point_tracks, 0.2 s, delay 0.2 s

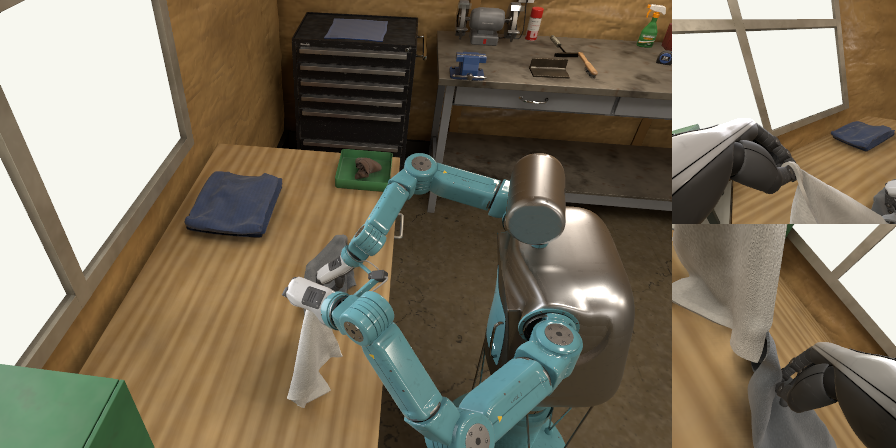R -14 203 1451, 0 74 67, -99 7 -8, 0, tips 18 55 118, 23 68 128, 5 44 119. L -61 146 1022, -11 24 96, 92 39 0, 0, tips 17 -41 124, 22 -54 125, 5 -52 123. Base. Camera 1979, 1 -77 -64
0: (329.6, 265.4, 1.371)
1: (333.5, 294.2, 1.452)
2: (326.5, 294.8, 1.451)
3: (0.018, 0.055, 0.118)
4: (0.023, 0.068, 0.128)
5: (0.005, 0.044, 0.119)
10: (307.9, 289.1, 0.907)
11: (309.2, 298.3, 1.022)
12: (300.0, 294.3, 1.022)
13: (0.017, -0.041, 0.124)
14: (0.022, -0.054, 0.125)
15: (0.005, -0.052, 0.123)
base: (0.000, 0.000, 0.000)

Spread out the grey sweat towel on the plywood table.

0: (329.6, 265.4, 1.371)
1: (333.5, 294.2, 1.452)
2: (326.5, 294.7, 1.451)
3: (0.020, 0.076, 0.106)
4: (0.019, 0.030, 0.112)
10: (307.8, 288.9, 0.907)
11: (309.1, 298.1, 1.022)
12: (299.9, 294.1, 1.022)
13: (0.021, -0.077, 0.103)
14: (0.019, -0.030, 0.112)
15: (0.005, -0.044, 0.118)
